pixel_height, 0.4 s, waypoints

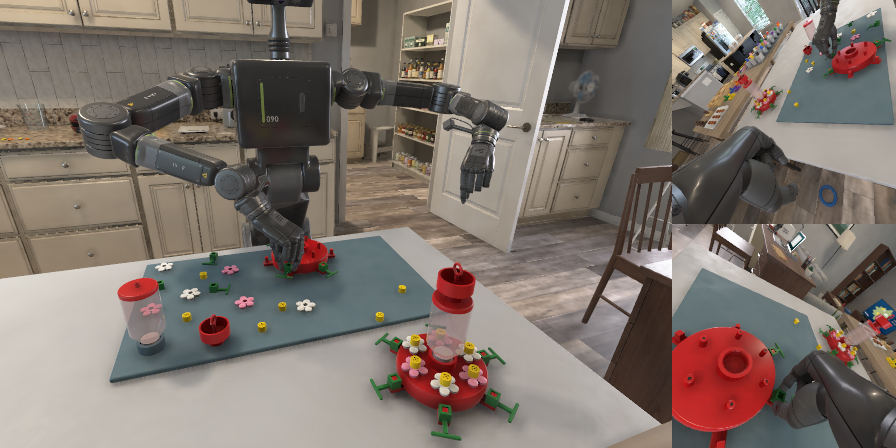R -104 412 717, 0 100 0, 97 0 -23, 4, tips 15 34 125, 15 60 126, 7 45 64, -10 42 58, -22 42 52. L 350 298 898, -1 100 0, 46 1 89, 16, tips 15 -25 125, 15 -69 125, 6 -43 74, -10 -41 65, -22 -39 60. Base. Camera 462, 1 39 92, 100 -2 0

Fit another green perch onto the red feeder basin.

R287267040500500500496t501509498i501491498m500500500r501500501l501499501 L464195164500500499499t500500499i500499501m500500500r500500500l501500499 B499499500
